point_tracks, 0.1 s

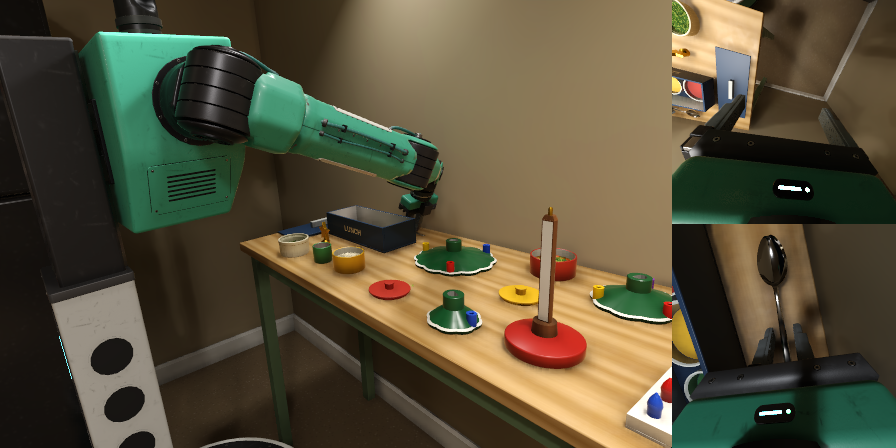R 240 12 1302, -11 80 58, 86 -21 46, 27. L -294 -302 1432, 9 96 26, -63 -15 77, 110. Base. Camera 393, -9 -96 -27
0: (419.5, 194.8, 1.232)
1: (404.8, 228.2, 1.291)
2: (416.4, 225.0, 1.313)
10: (245.8, 100.9, 1.401)
11: (242.4, 136.7, 1.482)
12: (259.8, 136.4, 1.383)
base: (0.000, 0.000, 0.000)

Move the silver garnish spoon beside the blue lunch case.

0: (418.7, 193.9, 1.231)
1: (404.0, 227.5, 1.290)
2: (415.7, 224.3, 1.312)
10: (245.7, 100.9, 1.401)
11: (242.3, 136.7, 1.482)
12: (259.7, 136.4, 1.383)
